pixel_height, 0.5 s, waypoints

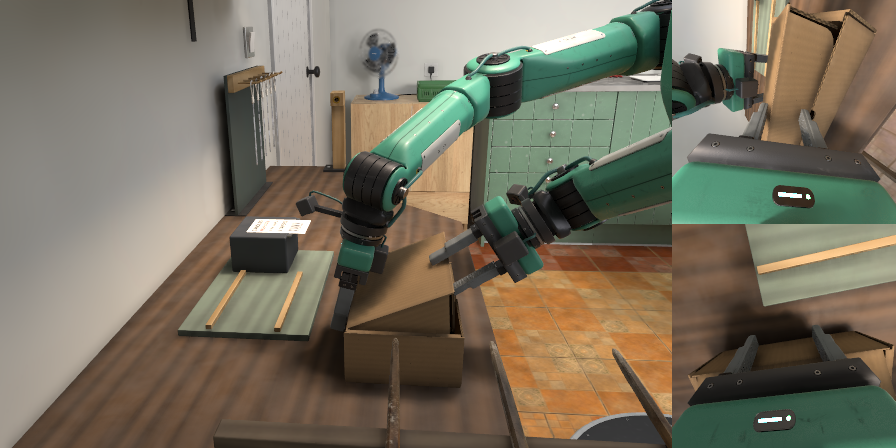R 1 415 780, -24 97 4, 12 -1 99, 80. L 157 349 758, -82 56 9, 56 83 -5, 47. Base. Camera 464, -1 34 94, 100 2 0

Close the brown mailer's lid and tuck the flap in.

R342307047500500500499 L456283096496500467505 B500500500
